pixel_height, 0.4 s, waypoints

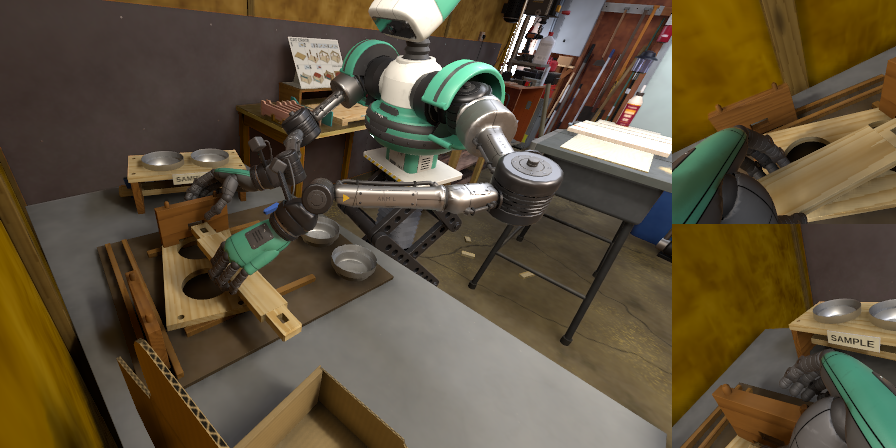R -262 391 639, -58 61 -54, -74 -11 67, 62, tips 15 8 124, 21 85 125, 4 85 125, -12 85 121, -28 88 109. L -137 421 473, -24 93 28, 79 2 61, 46, tips 15 -17 124, 21 -78 125, 4 -77 126, -13 -76 122, -28 -75 110. Base. Camera 502, 6 53 84, 99 -11 0

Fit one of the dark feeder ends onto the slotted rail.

R198189149500500500501t499501500i500500500m500500500r500500500l500500500 L237268082500500500485t502463488i500521496m501509498r501506499l500501500 B500500500
